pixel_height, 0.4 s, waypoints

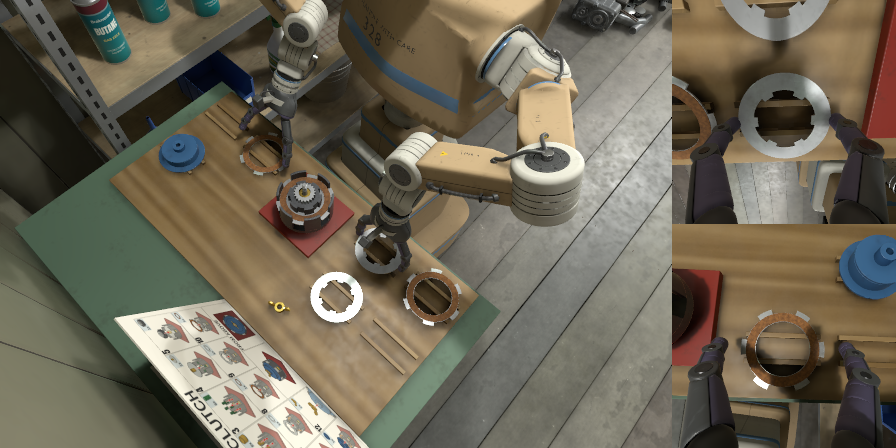R -150 908 653, -37 85 -38, -73 0 69, 126, tips 0 -75 146, 0 74 146. L 117 935 398, -6 100 -7, -72 0 69, 104, tips 0 61 148, 0 -60 149. Base. Camera 970, 2 90 44, 100 -2 0

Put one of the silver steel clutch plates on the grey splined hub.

R263141063500500500499 L374227115500500500485t500490500i500513500 B500500500
